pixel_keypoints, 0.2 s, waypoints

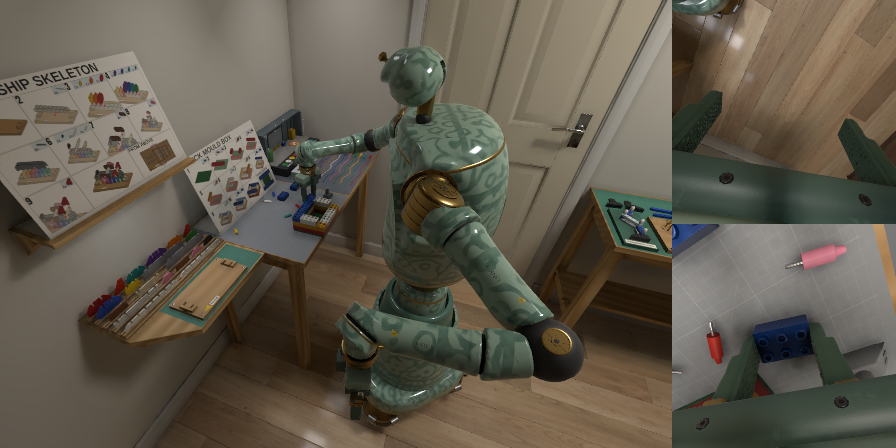R -116 -117 1417, -1 79 61, 60 -48 64, 47. L 45 347 711, 0 79 61, -10 61 -79, 110. Base. Camera 792, 0 -79 -61

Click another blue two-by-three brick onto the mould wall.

R471413489468455492476447487 B500500500
